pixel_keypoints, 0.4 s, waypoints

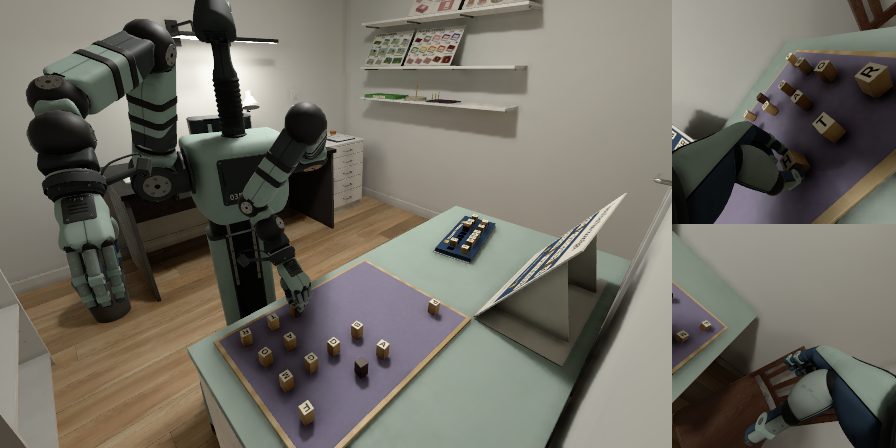R -306 74 434, 1 89 45, 52 38 -77, 81, tips 13 -10 103, 18 89 104, 3 90 105, -11 90 102. L -99 202 768, 2 89 45, -70 -31 65, 9, tips 13 -24 105, 13 -55 106, 5 -36 63, -9 -34 56. Base. Camera 561, -1 -89 -45

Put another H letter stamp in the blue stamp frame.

R248458500 L455555495456614491462619499t501482494i502518494m500500497r500500497 B500500500
